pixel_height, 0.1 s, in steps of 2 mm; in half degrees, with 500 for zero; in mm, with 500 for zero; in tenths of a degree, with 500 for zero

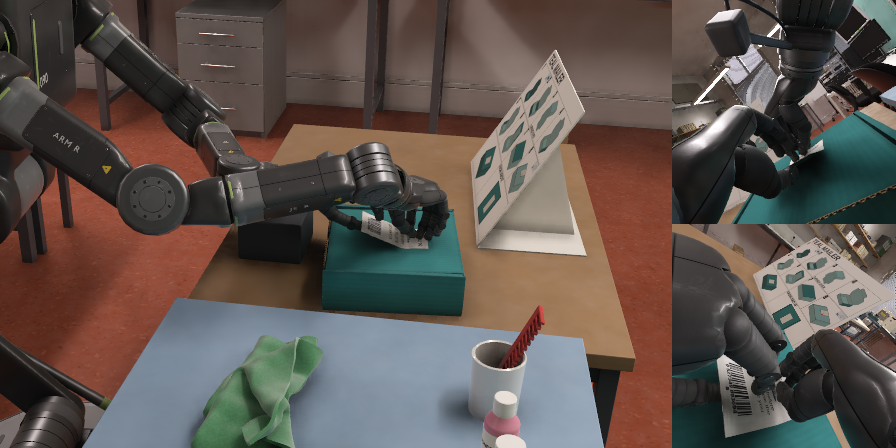R 141 615 1280, 15 95 26, 60 -30 75, 0, tips 13 42 119, 25 53 126, 4 49 124, -12 51 122, -28 53 109. L 69 594 1278, 74 67 -2, -67 74 2, 17, tips 15 -31 124, 24 -63 126, 6 -64 125, -10 -40 66, -21 -39 59. Base. Camera 1468, 1 43 90, 100 -3 0

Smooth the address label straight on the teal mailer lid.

R411233424500500501500t497498501i498498499m499500501r500500500l500500500 L368217437500500500501t500500500i500500500m500500500r500500500l500500499 B500500500
